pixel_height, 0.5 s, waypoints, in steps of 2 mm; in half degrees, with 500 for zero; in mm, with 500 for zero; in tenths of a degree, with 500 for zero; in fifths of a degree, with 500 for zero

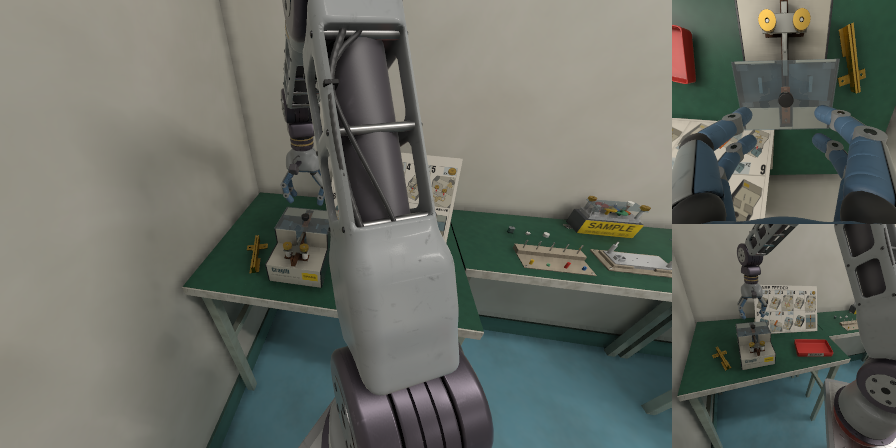R -87 388 656, 0 100 0, -99 0 17, 70, tips 18 -43 147, 18 42 147, -18 42 147, -18 -42 147. Base. Head -50 37. Camera 1388, 0 60 80, 100 0 0

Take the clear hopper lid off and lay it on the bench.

R305199493500500500489t500507500i500493500m500493500r500507500 B500500500
